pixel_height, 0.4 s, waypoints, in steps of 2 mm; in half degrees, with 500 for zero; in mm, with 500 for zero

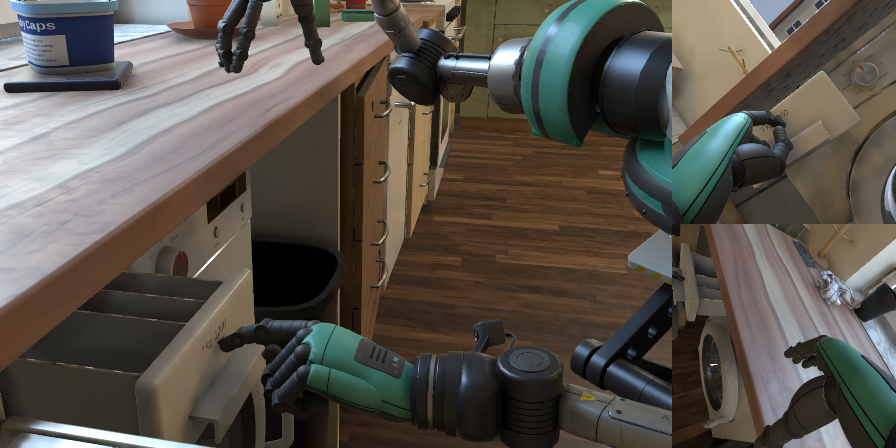R -74 128 916, 0 100 0, -85 0 -53, 96, tips 15 -12 123, 21 106 124, 4 106 125, -13 107 122, -28 104 102. L -58 371 530, -74 65 17, 64 76 -15, 0, tips 33 -78 94, 29 -109 121, 6 -40 64, -10 -38 58, -22 -38 55. Camera 1120, 0 36 93, 100 0 0

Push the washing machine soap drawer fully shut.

R275058496500500500500 L164387375500501502500t500500500i500499500m500500500r500500500l500500500
